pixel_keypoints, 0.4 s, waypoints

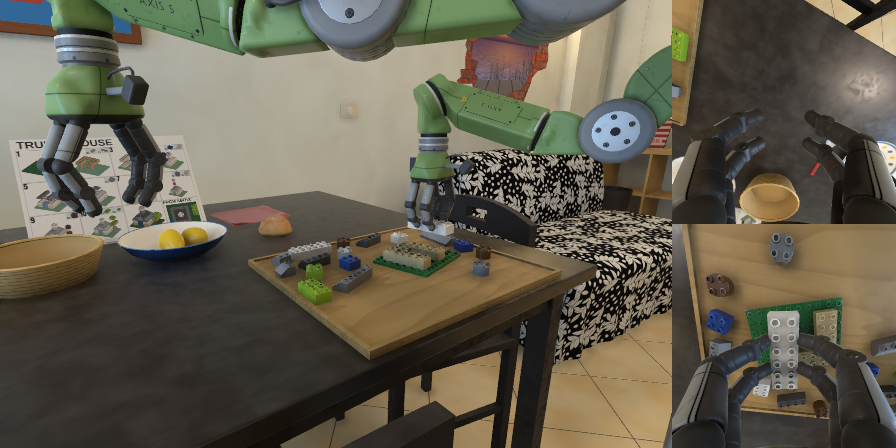R 202 -6 828, 2 97 26, -73 19 -66, 24, tips 18 -20 145, 18 21 146, -18 20 145, -18 -20 145. L -274 -31 470, 1 97 26, -55 22 -81, 44, tips 18 30 147, 18 -30 146, -18 -30 146, -18 30 146. Base. Camera 303, -1 -97 -26

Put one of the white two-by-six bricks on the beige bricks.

R587426515588506510580510519t500533482i500454471m500456471r500545472 L260307500247467496304453504i500500501m500500501r500500501 B500500500
